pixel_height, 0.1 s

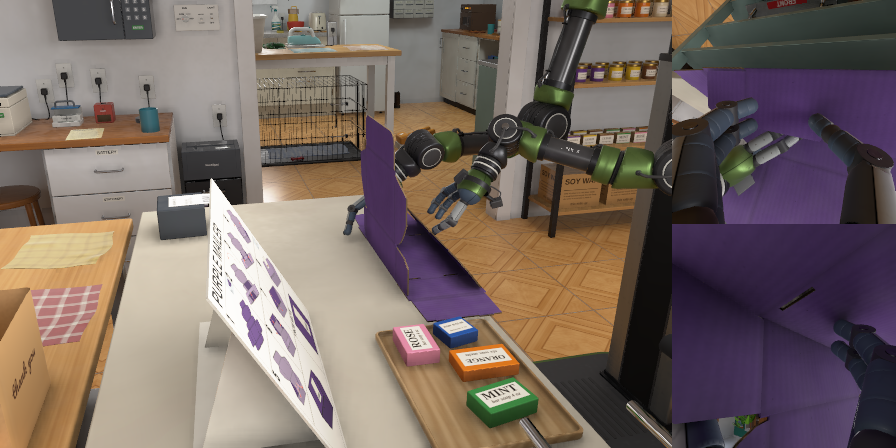R 75 519 1294, -30 78 -55, 88 1 -47, 98, tips 0 -58 145, 12 57 147, -12 56 147. L 224 481 1279, -59 77 25, -12 23 -97, 51, tips 0 34 145, 12 -34 146, -12 -35 147. Base. Camera 545, 0 36 93, 100 1 0

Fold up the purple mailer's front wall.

R371239010503502503499t500500500i500497502m500500500 L434220062500501499502t500501500i500500500m500499501 B500500500
